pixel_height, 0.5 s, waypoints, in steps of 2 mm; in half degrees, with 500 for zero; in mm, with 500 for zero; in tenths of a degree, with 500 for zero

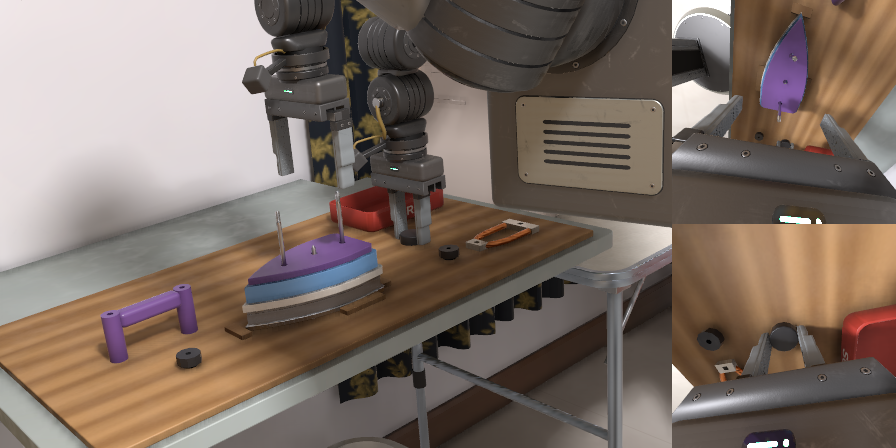R 70 433 1233, 0 100 0, -65 0 76, 37. L -57 275 1055, 0 100 0, -65 0 76, 110. Base. Camera 1237, -3 31 95, 99 10 0

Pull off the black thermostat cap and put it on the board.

R411233401500500500464 L327243430510500488500 B500500500
